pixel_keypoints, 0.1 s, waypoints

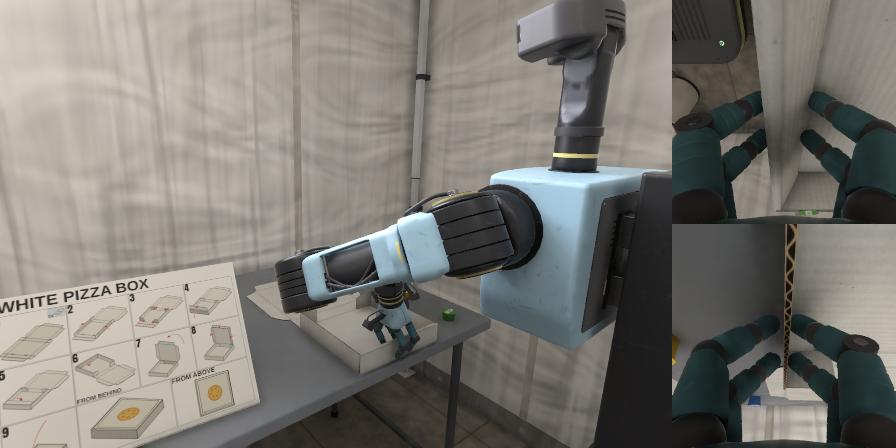R 150 245 1212, -27 78 57, -80 15 -58, 6, tips 19 -11 130, 19 12 131, -19 11 131, -19 -11 131. L 156 310 983, 17 92 36, -59 -19 78, 28, tips 18 26 130, 19 -18 130, -19 -19 130, -19 23 130. Base. Camera 548, 1 -97 -23

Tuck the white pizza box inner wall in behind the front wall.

R561575501553612506541619495t500488501i500511500m500514500r500488500 L556623499557679491566687507t500491499i500509498m500509498r500490499 B499500500
